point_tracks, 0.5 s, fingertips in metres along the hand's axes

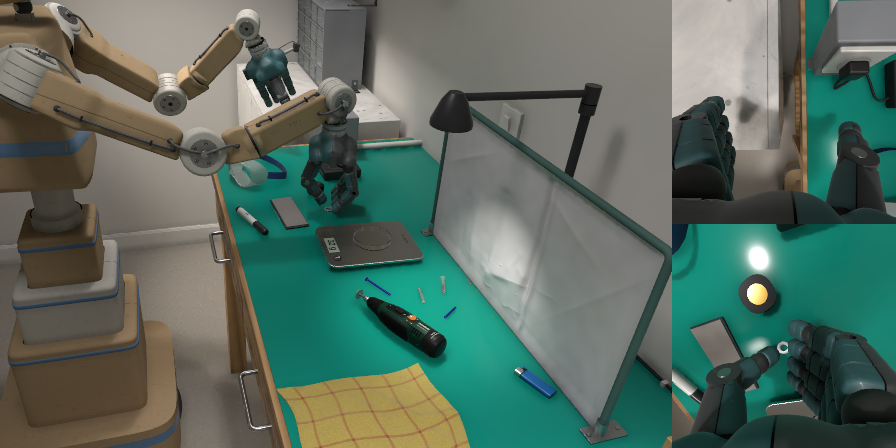R -17 -71 1469, -7 83 55, 100 4 6, 11, tips 0 -20 179, 43 16 183, 14 16 183, -14 16 183, -43 16 183. L -159 -377 1811, 36 73 58, 29 50 -82, 156, tips 0 97 180, 43 -93 183, 14 -93 183, -14 -93 183, -43 -93 183. Camera 727, 5 -86 -51
0: (331.5, 152.9, 1.403)
1: (322.4, 195.0, 1.468)
2: (334.5, 195.5, 1.470)
3 thumb: (0.000, -0.020, 0.179)
4 index: (0.043, 0.016, 0.183)
5 middle: (0.014, 0.016, 0.183)
6 ring: (-0.014, 0.016, 0.183)
7 little: (-0.043, 0.016, 0.183)
10: (268.0, 68.8, 1.742)
11: (290.5, 112.6, 1.739)
12: (278.3, 93.8, 1.883)
13 thumb: (0.000, 0.097, 0.180)
14 index: (0.043, -0.093, 0.183)
15 middle: (0.014, -0.093, 0.183)
16 ring: (-0.014, -0.093, 0.183)
17 little: (-0.043, -0.093, 0.183)

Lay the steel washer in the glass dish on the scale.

0: (330.3, 157.4, 1.415)
1: (321.4, 200.1, 1.476)
2: (334.6, 200.6, 1.478)
3 thumb: (0.000, -0.022, 0.180)
4 index: (0.043, 0.018, 0.183)
5 middle: (0.014, 0.018, 0.183)
6 ring: (-0.014, 0.018, 0.183)
7 little: (-0.043, 0.018, 0.183)
10: (267.8, 68.7, 1.742)
11: (290.3, 112.5, 1.739)
12: (278.2, 93.7, 1.883)
